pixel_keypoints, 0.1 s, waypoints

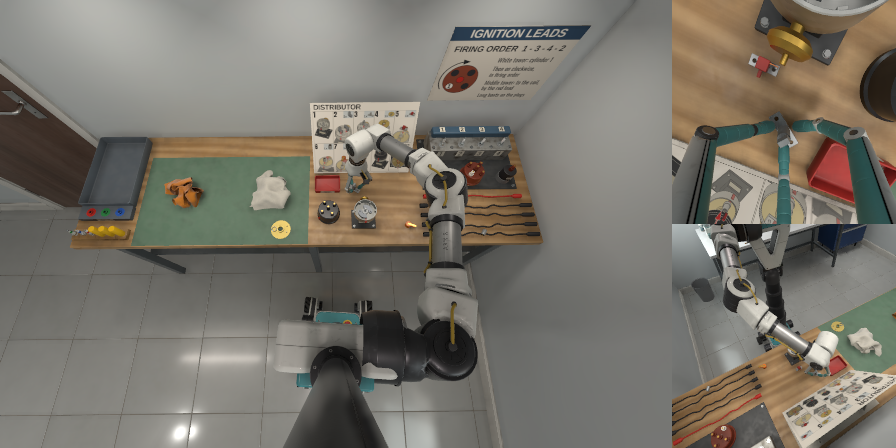R 78 -161 1242, 1 36 93, -100 -8 4, 27, tips 0 -20 199, 17 10 200, -17 10 199. Base. Camera 1921, 0 -36 -93

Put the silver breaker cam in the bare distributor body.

R519421500520444500514443500t500508500i492496500m507497500 B500500500
